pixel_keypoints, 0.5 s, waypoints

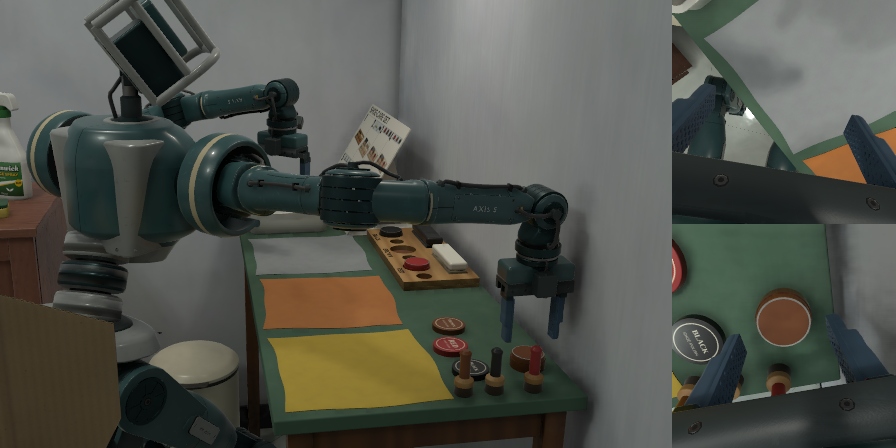R 311 173 1244, -1 95 30, 98 -5 17, 69. L -121 -87 1760, -1 96 29, 82 17 -54, 110. Base. Camera 584, 1 -96 -29

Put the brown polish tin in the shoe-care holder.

R696585508664691508715685508 B500500500
